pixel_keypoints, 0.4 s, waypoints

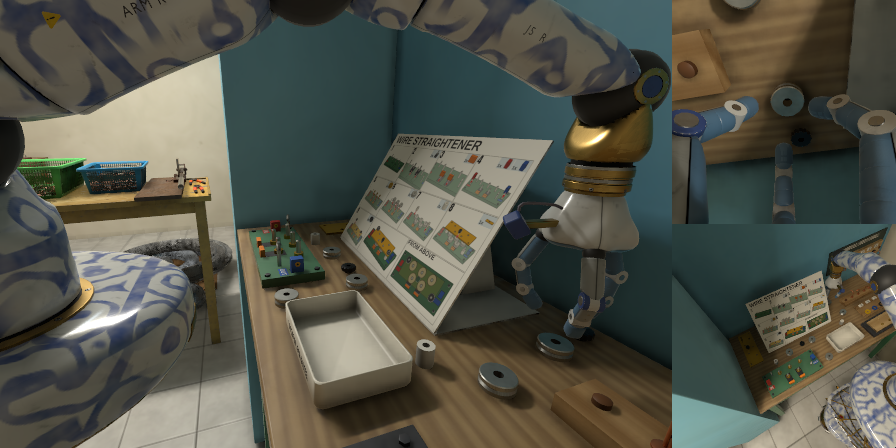R 284 106 395, 0 96 29, 35 -27 89, 51, tips 0 -34 147, 29 17 146, -29 17 146. Base. Camera 280, 1 -96 -29

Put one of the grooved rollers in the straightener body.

R736548550725704544709652547t500499500i500500500m500500500 B500500500
